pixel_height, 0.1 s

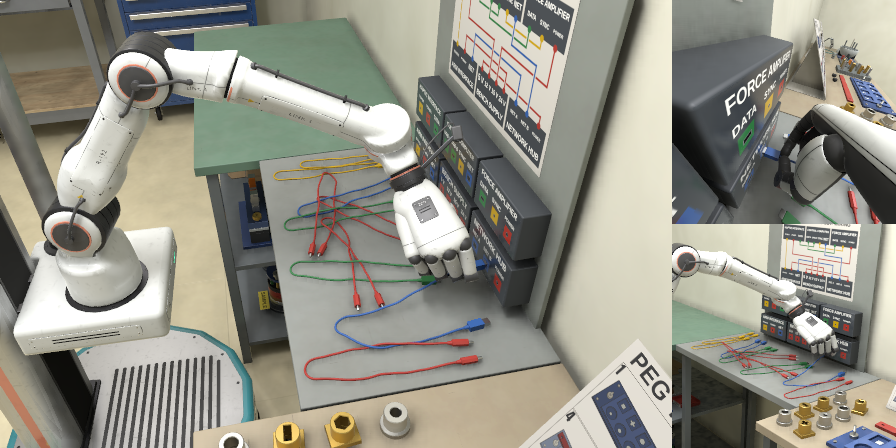R 215 726 769, 38 92 7, 18 1 -98, 0, tips 24 57 154, 26 76 157, 9 64 90, -15 60 80, -31 60 72. Base. Camera 775, -2 62 78, 100 3 0

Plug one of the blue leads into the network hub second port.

R469268051500499500500t504520489i504479487m500500500r500500500l501500500 B500500500
